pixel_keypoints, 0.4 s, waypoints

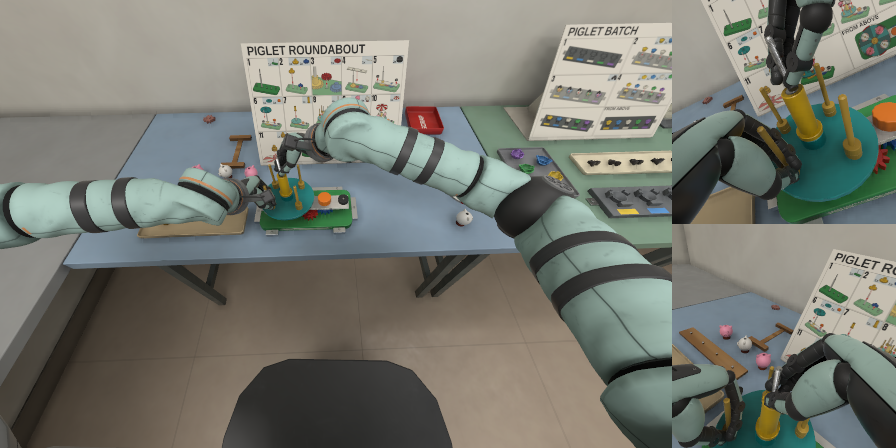R -117 -117 513, -55 59 59, -31 -80 51, 0, tips 13 32 104, 20 43 105, 5 44 105. L -150 -46 552, 34 44 83, 24 82 -52, 0, tips 10 -34 102, 19 -39 101, 4 -54 106. Base. Head 1 46. Camera 518, 0 -54 -84

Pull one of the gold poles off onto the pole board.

R471352512447428506444415513t500507498i499497499m499495498 L398418493434472493433462494t508469481i499504498m500526485 B500500500
